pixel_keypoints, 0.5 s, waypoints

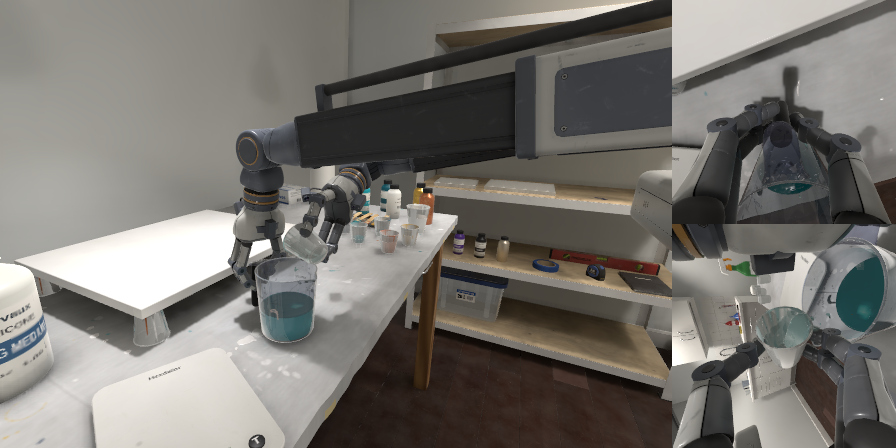R -41 29 560, -41 63 -65, 11 75 66, 38, tips 0 -27 146, 12 30 146, -12 27 146. L -147 102 657, -12 91 40, 77 -17 62, 8, tips 0 13 145, 12 -13 146, -12 -13 146. Camera 353, 1 -96 -28

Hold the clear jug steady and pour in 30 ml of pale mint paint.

R508458482474514501475540492t500508498i500493499m500494499 L424491501426576496417580504t500492497i500506498m500506498
